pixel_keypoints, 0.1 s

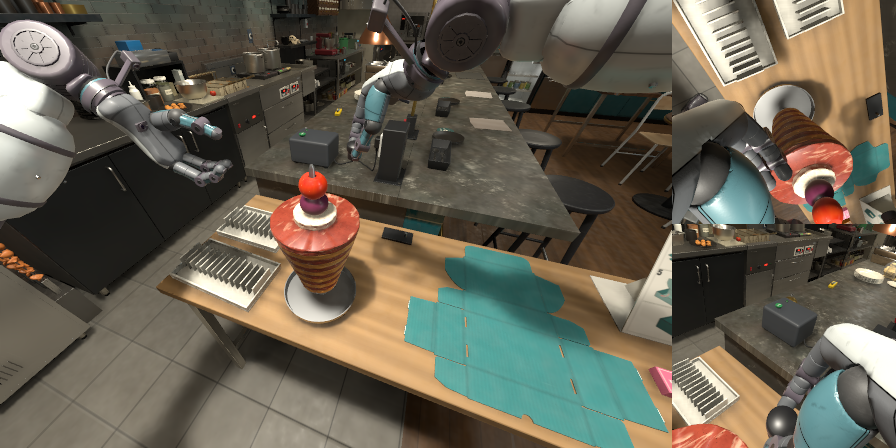R 42 -159 482, -37 72 59, -7 -66 75, 15, tips 22 33 153, 24 79 154, 9 56 79. L -226 -139 445, 98 18 -9, 8 -74 -67, 43, tips 22 -26 153, 30 -89 155, 6 -89 155. Base. Head 6 41. Camera 623, 0 -75 -66

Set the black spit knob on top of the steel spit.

R530258411503369420501363400t505529491i504474491m500500500 L322375500375361495384413504t500500500i500500500m500500500 B500500500 E501500
